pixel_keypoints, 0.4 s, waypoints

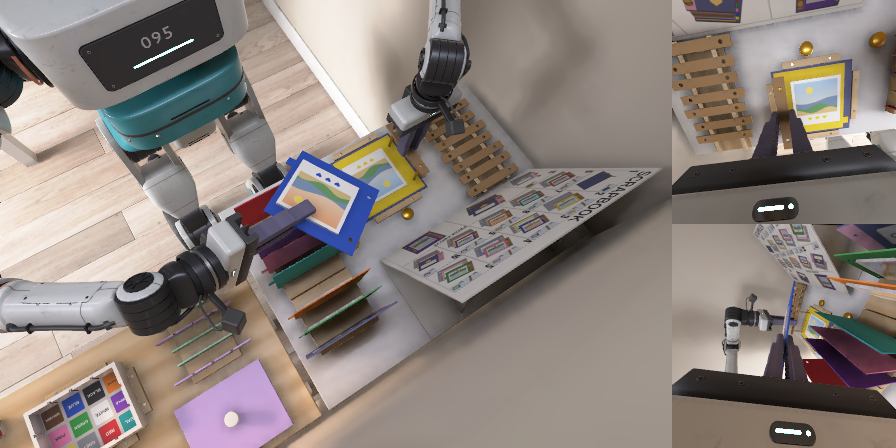R -49 -19 654, 69 -45 56, -30 53 79, 5. L 154 -167 892, -5 33 94, -85 48 -21, 19. Base. Camera 859, 4 -33 -94

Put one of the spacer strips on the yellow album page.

R406535500470475503466486497 L583338509564390510575381507 B500500500
